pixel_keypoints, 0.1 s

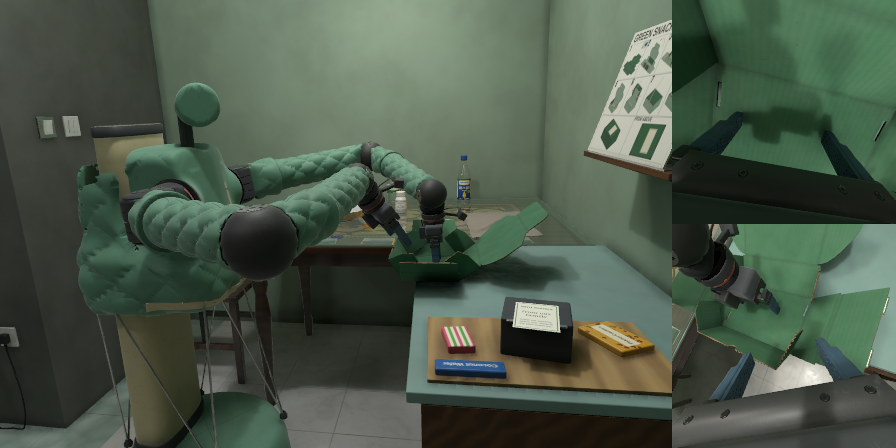R 169 33 1261, 57 68 46, 36 30 -89, 86. L 307 113 1413, 12 97 21, -22 23 -95, 109. Base. Camera 463, -6 -97 -23

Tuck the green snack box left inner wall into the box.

R550466492556505503585524490 L596501502598569499600548505 B500500500
